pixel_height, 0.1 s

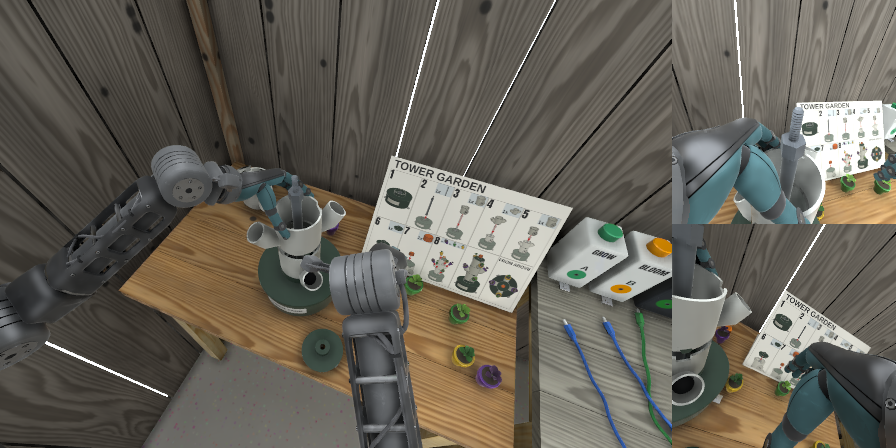R 95 528 266, 0 100 0, 52 0 85, 96, tips 15 -12 123, 21 106 124, 4 106 125, -13 107 122. L -54 484 395, 59 78 -21, -35 1 -94, 92, tips 16 6 124, 21 -101 125, 4 -100 125, -12 -95 122. Base. Camera 779, 4 79 61, 100 -5 0

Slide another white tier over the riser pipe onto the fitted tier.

R370282251 L295212294500500500485t500470502i500519503m500511500r501504500 B500500500
